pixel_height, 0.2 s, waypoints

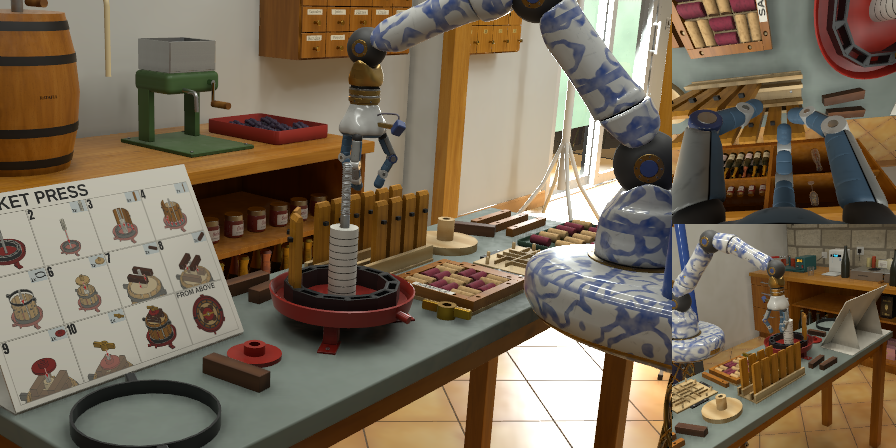R 60 363 1715, -1 100 0, -97 -1 -24, 26, tips 0 -36 147, 12 7 147, -12 7 147. Base. Camera 572, 1 25 97, 100 -4 0

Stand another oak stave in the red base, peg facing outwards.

R364180204500532500499t500501500i500500501m500500500
